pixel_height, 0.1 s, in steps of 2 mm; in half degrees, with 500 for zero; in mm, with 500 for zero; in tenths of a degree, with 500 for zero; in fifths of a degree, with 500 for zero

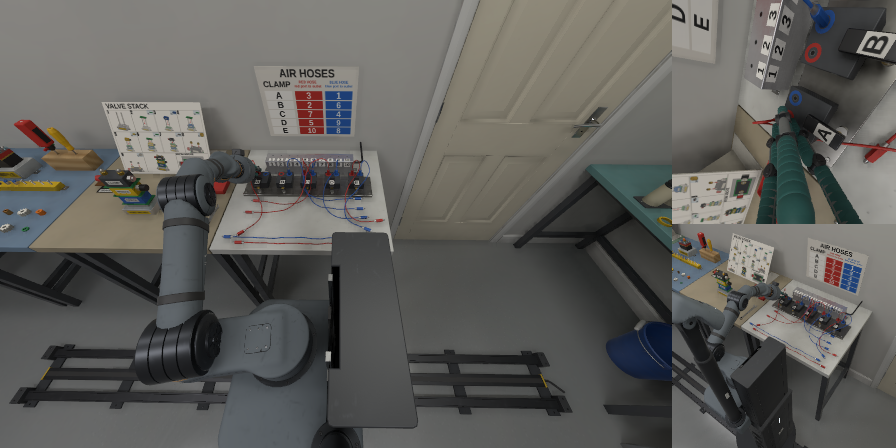R -350 630 780, 1 66 75, 86 37 -34, 21. Base. Head -89 52. Camera 1547, 0 79 62, 100 0 0

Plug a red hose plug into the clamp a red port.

R254171461500500500499 B500500500 E501500
